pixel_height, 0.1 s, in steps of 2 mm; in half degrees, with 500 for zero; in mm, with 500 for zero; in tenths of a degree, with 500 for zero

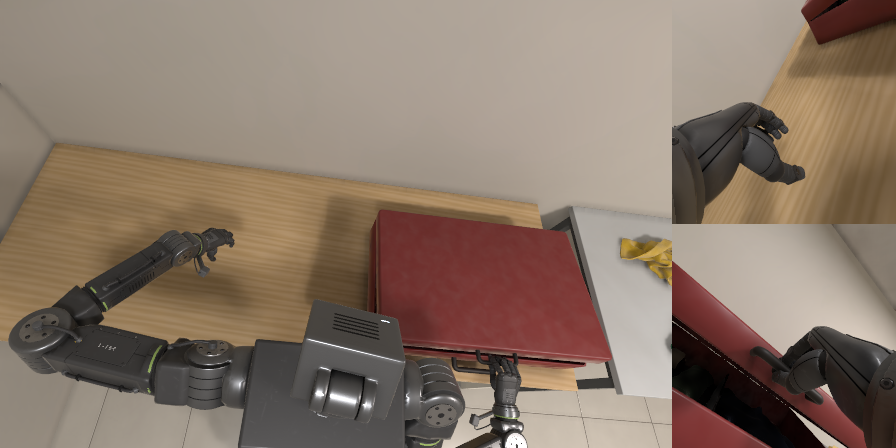R 562 994 105, 6 48 87, 3 -87 48, 0, tips 14 33 103, 18 40 105, 4 35 102, -10 39 100, -22 45 92. L -223 1008 398, 0 100 0, -63 0 -78, 50, tips 12 -8 105, 18 -70 105, 3 -70 105, -11 -71 102, -23 -73 92. Base. Camera 1965, 11 89 45, 99 -12 0

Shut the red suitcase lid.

R489360478500500501500t503528486i498482491m500498498r500500500l501496498 L221250479500500500499t500500500i500500500m500500500r500500500l500501500 B500500500
